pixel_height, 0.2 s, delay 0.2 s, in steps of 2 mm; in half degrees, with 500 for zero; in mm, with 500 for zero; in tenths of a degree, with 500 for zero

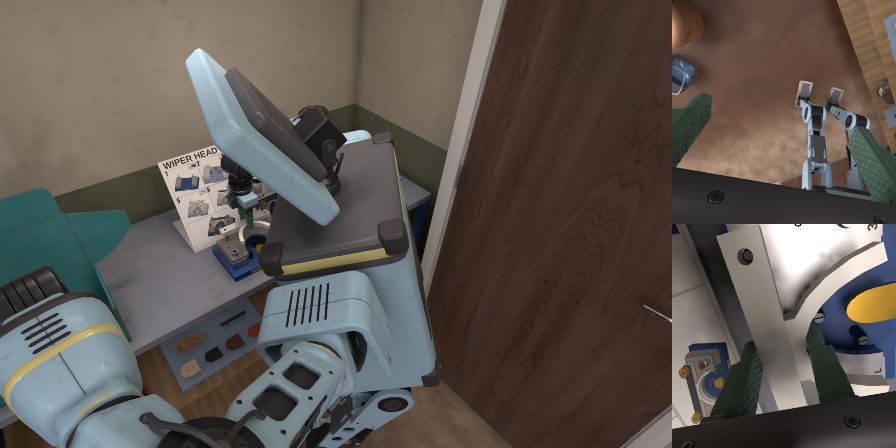R -259 808 968, 1 100 0, 62 -1 -78, 35. L -342 586 295, 0 100 0, 4 0 100, 110. Base. Camera 1770, 2 64 77, 100 -3 0

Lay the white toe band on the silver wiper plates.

R246222478500500501465 L096392592
